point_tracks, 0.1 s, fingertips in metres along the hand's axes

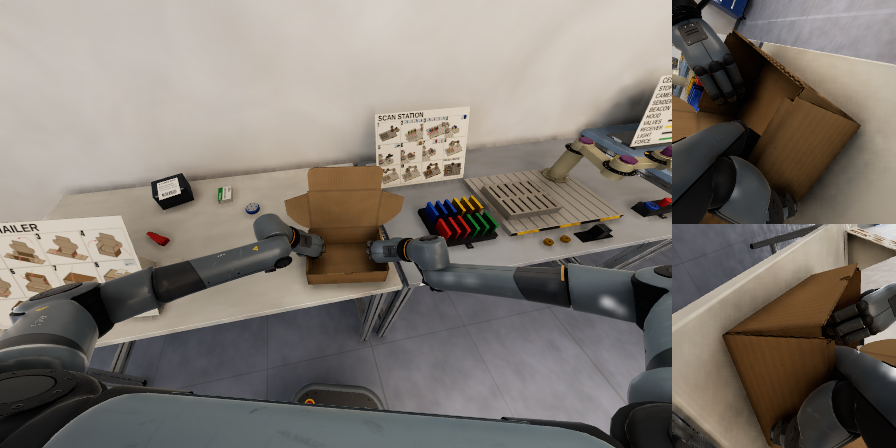R 149 89 754, 8 -4 100, -99 13 8, 4, tips 15 39 123, 25 60 123, 6 59 123, -14 58 121. L -91 100 749, -16 31 94, -99 -7 -14, 4, tips 16 -42 122, 25 -63 123, 6 -61 120, -14 -61 119. Base. Head 4 50. Camera 666, 0 -65 -76
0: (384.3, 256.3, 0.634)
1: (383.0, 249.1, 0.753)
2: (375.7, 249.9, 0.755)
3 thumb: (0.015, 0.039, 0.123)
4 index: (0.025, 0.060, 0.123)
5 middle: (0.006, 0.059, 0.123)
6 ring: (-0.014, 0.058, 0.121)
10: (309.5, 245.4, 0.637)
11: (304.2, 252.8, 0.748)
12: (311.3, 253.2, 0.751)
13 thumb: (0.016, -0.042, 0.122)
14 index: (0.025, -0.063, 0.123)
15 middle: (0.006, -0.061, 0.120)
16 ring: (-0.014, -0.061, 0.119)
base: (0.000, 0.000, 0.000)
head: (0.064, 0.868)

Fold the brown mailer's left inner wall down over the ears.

0: (383.4, 257.6, 0.640)
1: (381.4, 250.3, 0.758)
2: (375.4, 251.0, 0.760)
3 thumb: (0.017, 0.059, 0.115)
4 index: (0.025, 0.053, 0.120)
5 middle: (0.006, 0.055, 0.122)
10: (310.2, 246.7, 0.642)
11: (305.3, 254.3, 0.753)
12: (311.3, 254.6, 0.756)
13 thumb: (0.022, -0.066, 0.110)
14 index: (0.026, -0.058, 0.122)
15 middle: (0.006, -0.054, 0.118)
16 ring: (-0.015, -0.060, 0.119)
base: (0.000, 0.000, 0.001)
